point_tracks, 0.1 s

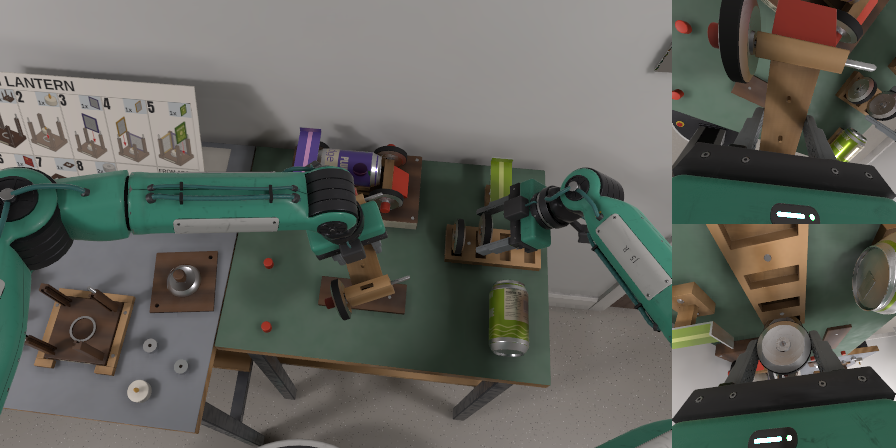R 268 12 1051, -59 27 76, -11 90 -41, 64. L 37 45 961, 22 37 90, 94 -32 -10, 51. Camera 1046, -4 -42 -91
0: (541.2, 210.5, 0.960)
1: (484.0, 208.8, 1.069)
2: (483.6, 251.3, 1.034)
10: (342.2, 223.9, 0.852)
11: (378.1, 243.6, 0.957)
12: (337.1, 257.3, 0.964)

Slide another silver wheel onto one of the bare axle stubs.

0: (536.3, 199.3, 0.921)
1: (477.5, 203.8, 1.028)
2: (480.0, 243.0, 0.997)
10: (341.5, 223.6, 0.851)
11: (374.6, 244.3, 0.957)
12: (339.3, 256.1, 0.963)
